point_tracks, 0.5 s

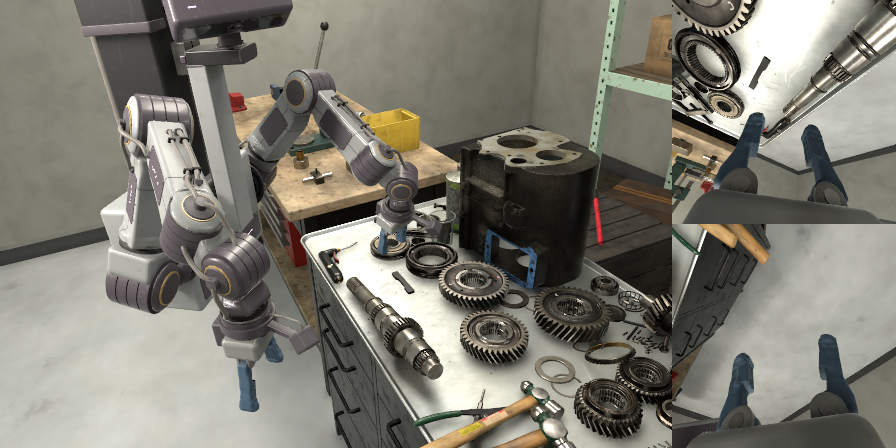R -98 203 684, 10 87 48, -27 49 -83, 72. L 123 39 1133, -3 69 72, -75 46 -47, 42. Base. Camera 1638, -10 -87 -48
0: (244.3, 304.4, 0.626)
1: (273.6, 352.0, 0.722)
2: (246.7, 403.1, 0.646)
10: (397.5, 201.7, 1.047)
11: (381.1, 247.8, 1.119)
12: (400.7, 234.3, 1.148)
base: (0.000, 0.000, 0.000)

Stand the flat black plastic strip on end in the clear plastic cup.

0: (244.4, 304.4, 0.626)
1: (273.6, 352.0, 0.722)
2: (246.7, 403.2, 0.645)
10: (418.8, 232.8, 1.130)
11: (397.2, 263.9, 1.220)
12: (418.4, 256.4, 1.237)
